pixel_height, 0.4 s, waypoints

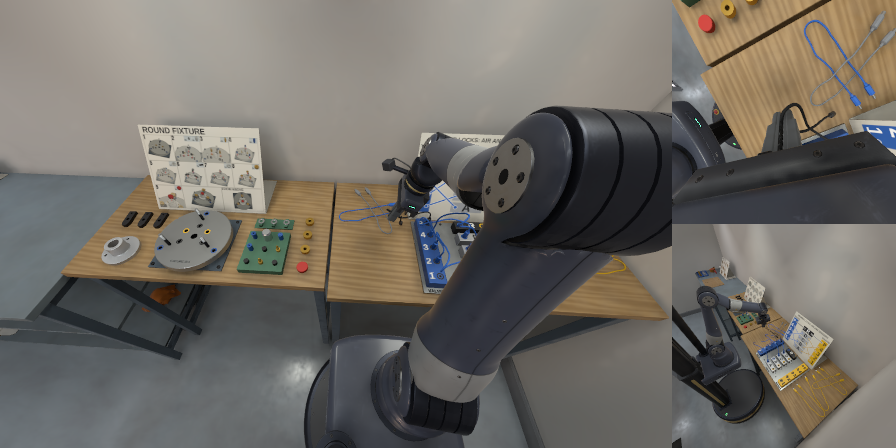R 163 497 433, -26 96 6, 21 -1 98, 3. Base. Camera 662, 0 78 63, 100 0 0

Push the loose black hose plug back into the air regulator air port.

R392243088496485475497 B500500500
